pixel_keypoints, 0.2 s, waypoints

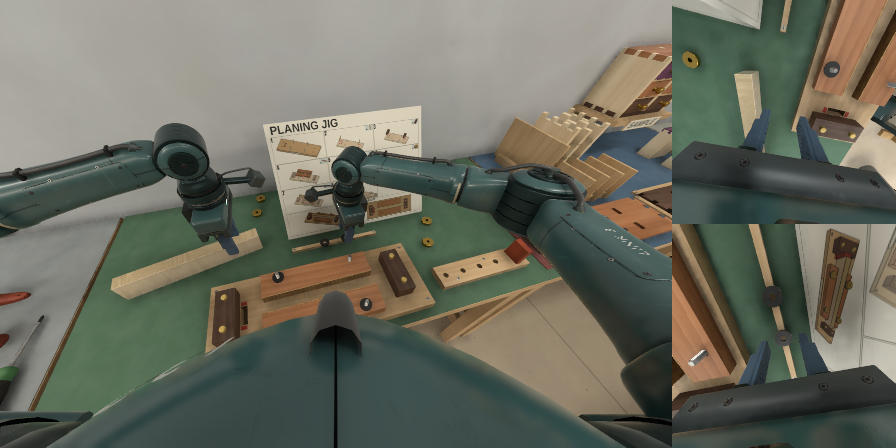R 27 20 608, -1 66 75, -27 -73 63, 41. L -219 35 473, -1 65 76, 26 73 -62, 38. Base. Head 0 49. Camera 510, 0 -66 -75

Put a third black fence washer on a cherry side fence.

R510470526512528523506503522 L373461499 E502499
